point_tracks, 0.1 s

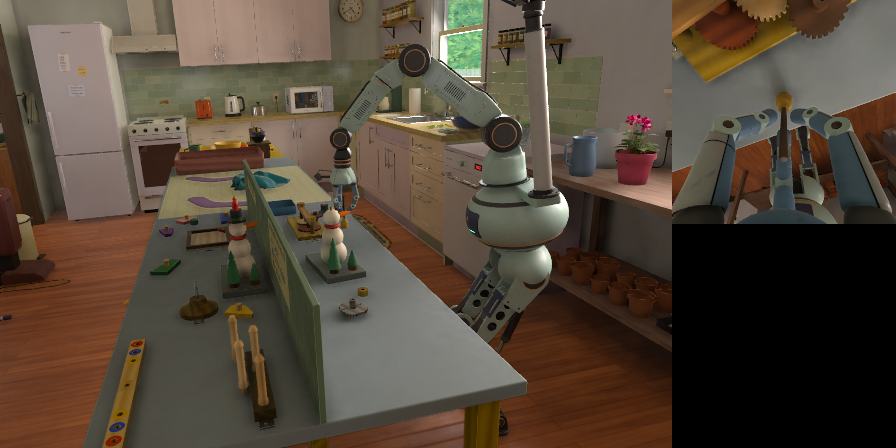R 28 -58 1807, 4 96 29, 65 -25 72, 19, tips 0 -17 147, 15 9 147, -15 9 147. Base. Camera 554, -5 -95 -30
0: (341.6, 174.2, 1.772)
1: (339.4, 208.1, 1.793)
2: (346.3, 205.7, 1.821)
3: (0.000, -0.017, 0.147)
4: (0.015, 0.009, 0.147)
5: (-0.015, 0.009, 0.147)
base: (0.000, 0.000, 0.000)

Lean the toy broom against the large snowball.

0: (341.6, 174.1, 1.772)
1: (340.4, 207.8, 1.797)
2: (345.4, 206.0, 1.817)
3: (0.000, -0.013, 0.147)
4: (0.010, 0.006, 0.147)
5: (-0.011, 0.006, 0.147)
